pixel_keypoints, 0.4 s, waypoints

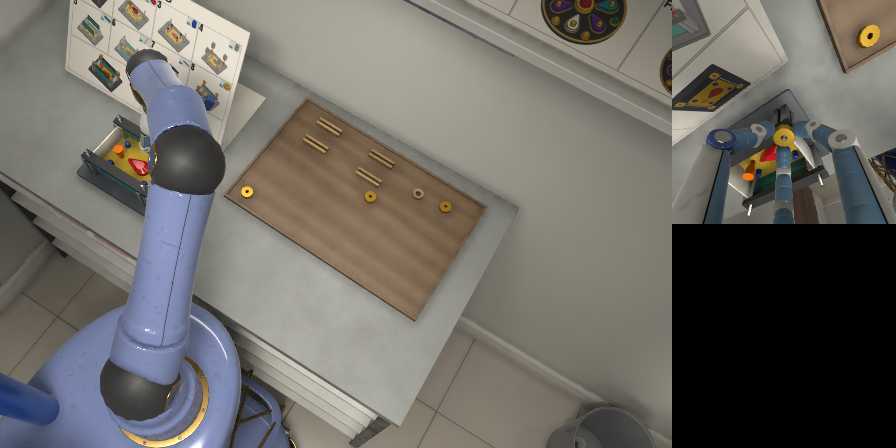R -332 -153 1287, -8 40 91, -9 91 -41, 26, tips 0 -21 147, 18 10 147, -19 10 147. Base. Camera 2079, 7 -40 -91

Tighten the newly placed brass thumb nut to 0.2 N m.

R327338501341380498333394504t500509496i487492493m512493494 B500500500
